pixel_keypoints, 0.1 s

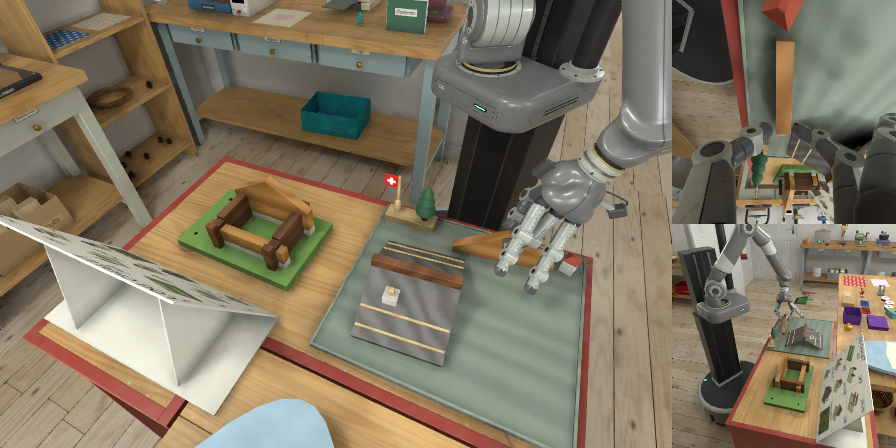R 334 16 726, -38 58 72, -32 65 -69, 30, tips 0 -28 176, 30 122 159, 0 25 178, -30 123 158. Camera 633, -5 -70 -71

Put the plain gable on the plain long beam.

R723458512673502513672531508t500500500i500503497m500500500r500502498
